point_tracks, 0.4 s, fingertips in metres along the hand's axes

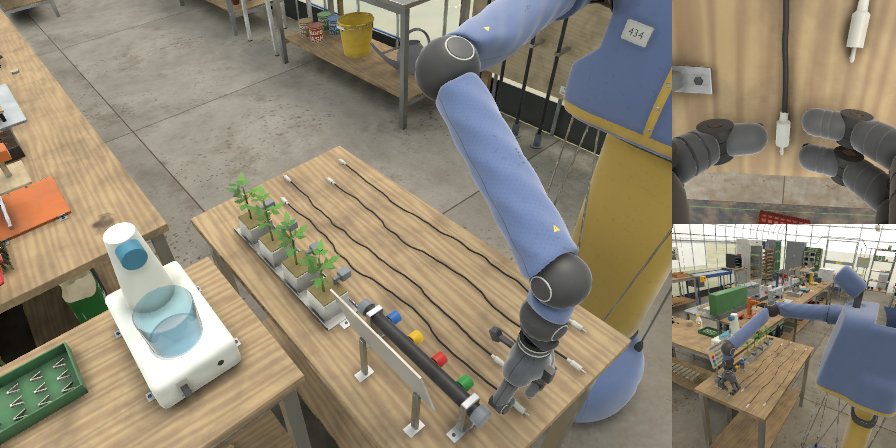R 370 353 1003, 7 74 67, 79 -45 41, 24, tips 0 -24 159, 15 22 160, -15 23 160. Base. Camera 1849, -8 -73 -67
0: (526.3, 363.2, 0.922)
1: (508.2, 401.4, 0.994)
2: (521.9, 388.7, 1.012)
3 thumb: (0.000, -0.024, 0.159)
4 index: (0.015, 0.022, 0.160)
5 middle: (-0.015, 0.023, 0.160)
base: (0.000, 0.000, 0.000)

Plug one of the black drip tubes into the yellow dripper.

0: (524.4, 371.2, 0.940)
1: (507.5, 407.6, 1.013)
2: (519.9, 395.9, 1.029)
3 thumb: (0.000, -0.022, 0.159)
4 index: (0.015, 0.021, 0.160)
5 middle: (-0.015, 0.021, 0.160)
